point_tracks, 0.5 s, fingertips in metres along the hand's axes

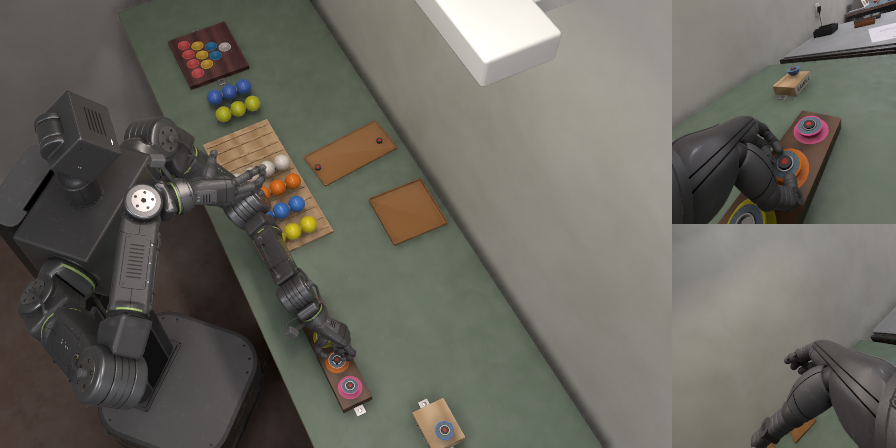R -183 -114 1422, 36 -62 70, 93 33 -19, 81, tips 13 -10 103, 18 89 104, 3 90 105, -11 90 102, -24 88 86. L -4 317 1790, -4 81 59, -98 -13 11, 16, tips 14 -20 90, 14 -59 92, 5 -37 62, -8 -34 55, -18 -33 50. Base. Camera 1729, -3 -52 -85
0: (205.7, 200.3, 1.339)
1: (212.2, 153.0, 1.432)
2: (261.1, 169.8, 1.413)
3 thumb: (0.013, -0.010, 0.103)
4 index: (0.018, 0.089, 0.104)
5 middle: (0.003, 0.090, 0.105)
6 ring: (-0.011, 0.090, 0.102)
7 little: (-0.024, 0.088, 0.086)
10: (335.5, 321.2, 1.719)
11: (325.8, 357.5, 1.792)
12: (341.0, 359.9, 1.787)
13 thumb: (0.014, -0.020, 0.090)
14 index: (0.014, -0.059, 0.092)
15 middle: (0.005, -0.037, 0.062)
16 ring: (-0.008, -0.034, 0.055)
17 little: (-0.018, -0.033, 0.050)
base: (0.000, 0.000, 0.000)

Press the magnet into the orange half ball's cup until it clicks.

0: (205.5, 200.2, 1.339)
1: (212.0, 153.0, 1.432)
2: (260.9, 169.7, 1.413)
10: (330.6, 322.5, 1.730)
11: (321.1, 358.6, 1.803)
12: (336.2, 360.9, 1.799)
14 index: (0.014, -0.060, 0.091)
17 little: (-0.017, -0.032, 0.050)
